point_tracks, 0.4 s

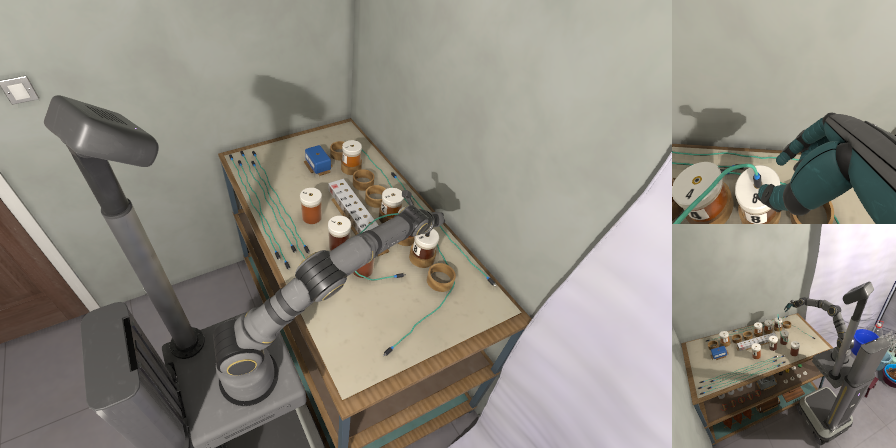R 269 -13 1274, -15 6 99, 99 -4 15, 15, tips 13 20 104, 13 58 105, 6 36 62. Base. Camera 1187, 0 -68 -73
0: (440.2, 215.7, 1.156)
1: (418.9, 219.0, 1.271)
2: (429.9, 218.6, 1.277)
3: (0.013, 0.020, 0.104)
4: (0.013, 0.058, 0.105)
5: (0.006, 0.036, 0.062)
base: (0.000, 0.000, 0.000)

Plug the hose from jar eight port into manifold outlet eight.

0: (431.8, 209.0, 1.150)
1: (409.0, 223.6, 1.256)
2: (419.0, 221.0, 1.266)
4: (0.013, 0.059, 0.105)
5: (0.006, 0.037, 0.062)
